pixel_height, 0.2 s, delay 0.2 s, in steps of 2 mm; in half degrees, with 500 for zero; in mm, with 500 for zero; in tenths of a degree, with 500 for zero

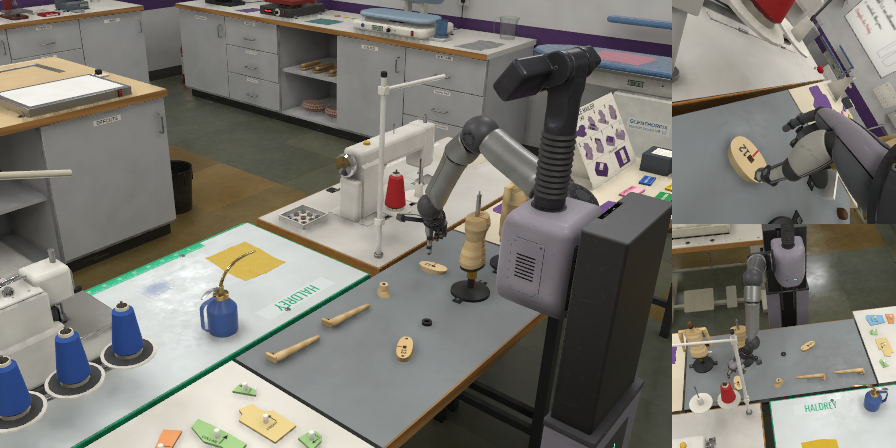R 286 950 1850, 2 100 7, 41 -7 91, 43, tips 13 2 105, 13 77 105, 5 36 63, -9 34 56. Base. Camera 1795, 0 43 90, 100 0 0

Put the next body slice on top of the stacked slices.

R433254405501519499499t500500500i500499500m500500500r500500500 B500500500
